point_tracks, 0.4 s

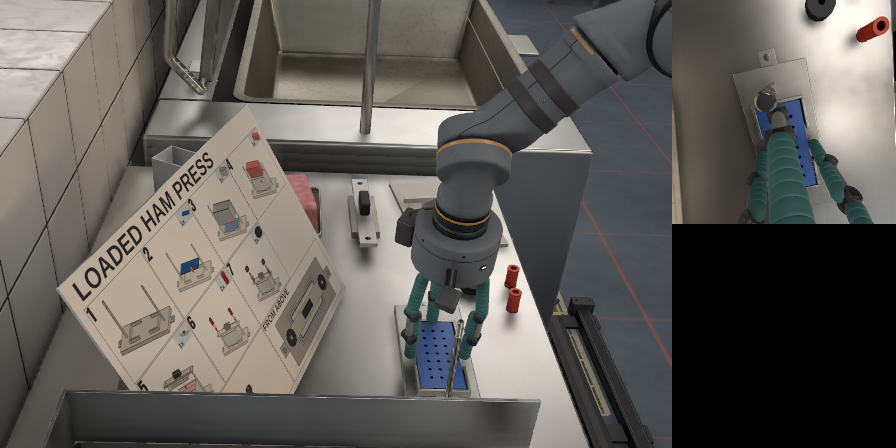R 132 148 1025, -5 76 65, 86 -30 42, 65. Base. Camera 706, 5 -84 -54
0: (448.8, 270.0, 0.947)
1: (409.0, 347.8, 1.008)
2: (461.1, 324.3, 1.043)
base: (0.000, 0.000, 0.000)

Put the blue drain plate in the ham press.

0: (448.8, 273.7, 0.951)
1: (410.4, 350.4, 1.012)
2: (459.7, 328.1, 1.045)
